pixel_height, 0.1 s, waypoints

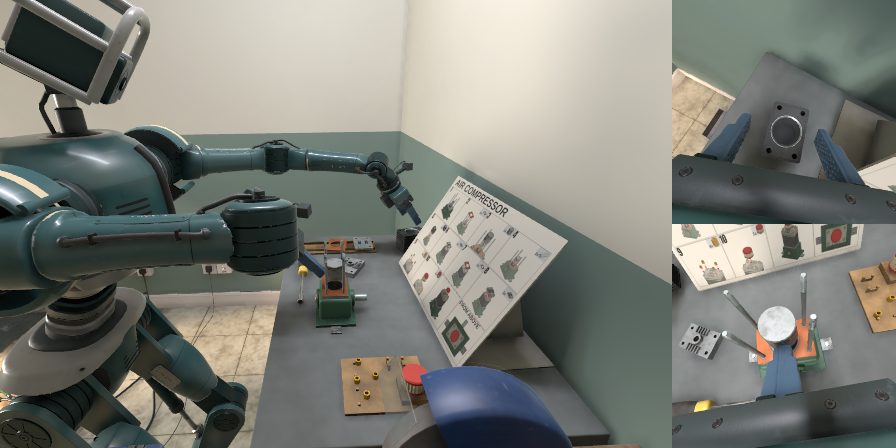R -41 386 665, 66 75 5, 8 0 -100, 0. L 229 383 998, 54 82 19, 32 1 -95, 78. Base. Camera 497, 0 38 93, 100 1 0

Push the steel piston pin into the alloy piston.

R313264127500500500500 L410221092500501500500 B500500500
